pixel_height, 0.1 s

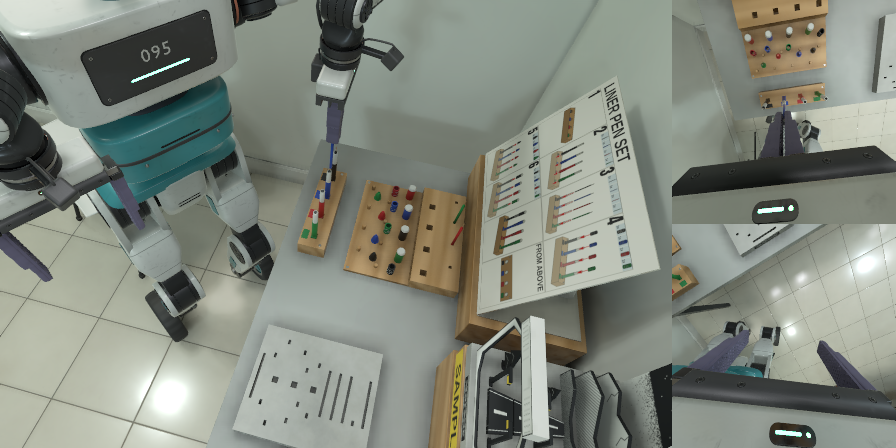R -318 555 319, 0 100 0, -75 0 -66, 128. L 38 582 598, 0 100 0, -24 0 -97, 4. Base. Camera 817, 6 83 56, 100 -7 0

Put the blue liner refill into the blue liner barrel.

L332137225500500500496 B500500500
